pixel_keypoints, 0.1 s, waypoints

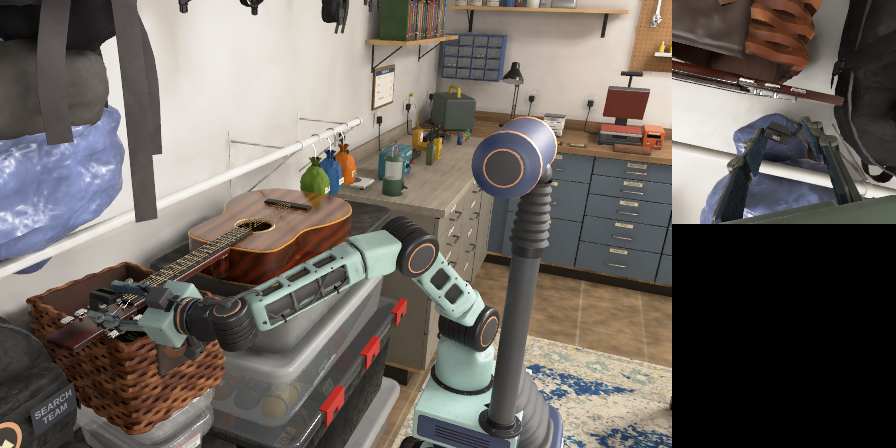R -410 143 1050, -88 -6 47, -37 70 -61, 57. Camera 1622, 3 -94 -35

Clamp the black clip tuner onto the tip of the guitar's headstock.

R306665454268626452245673460
